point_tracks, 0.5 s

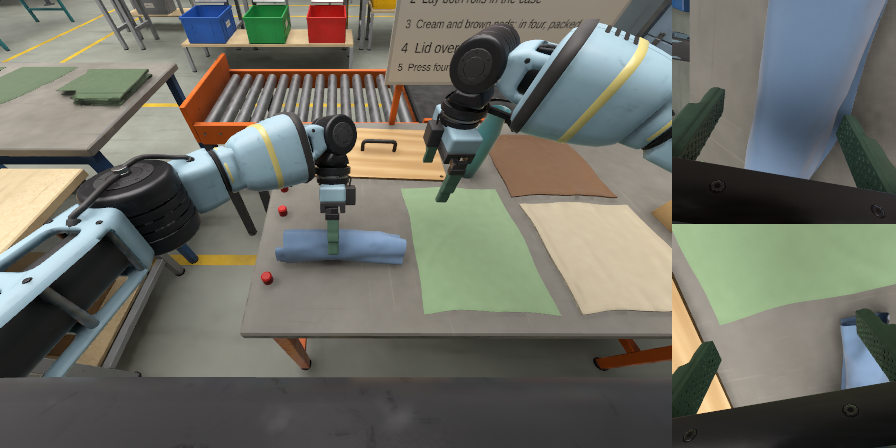R 205 -100 497, 0 61 79, -1 79 -61, 110. L -5 31 517, 1 94 33, 0 -33 94, 91. Base. Head 0 53. Camera 477, 0 -60 -80
0: (457.4, 119.4, 0.402)
1: (427.3, 154.9, 0.537)
2: (442.3, 197.3, 0.458)
10: (331.9, 181.7, 0.478)
11: (332.8, 228.4, 0.570)
12: (332.3, 248.6, 0.465)
base: (0.000, 0.000, 0.000)
head: (0.001, 0.925)

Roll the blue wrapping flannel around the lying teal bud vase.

0: (457.4, 119.3, 0.402)
1: (427.3, 154.9, 0.536)
2: (442.3, 197.3, 0.458)
10: (331.9, 185.3, 0.448)
11: (332.8, 220.7, 0.565)
12: (332.2, 255.1, 0.467)
